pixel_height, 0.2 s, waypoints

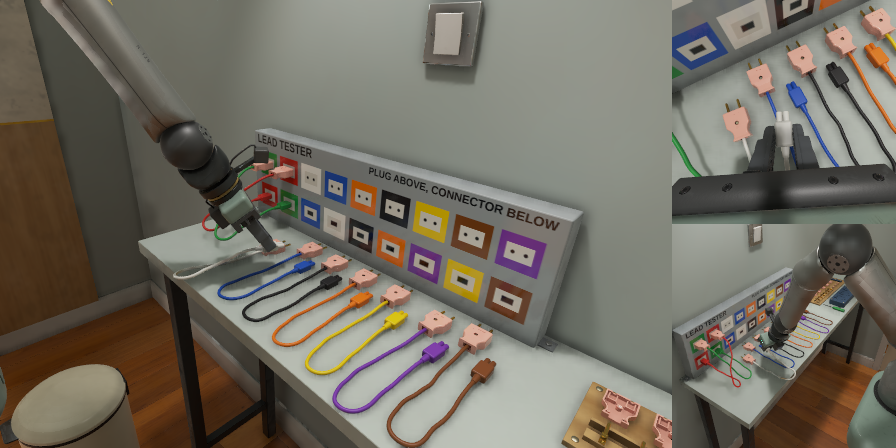R -117 340 665, 49 84 21, 39 0 -92, 20. Camera 403, 2 41 91, 100 -4 0

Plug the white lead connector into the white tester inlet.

R288233068500492500481
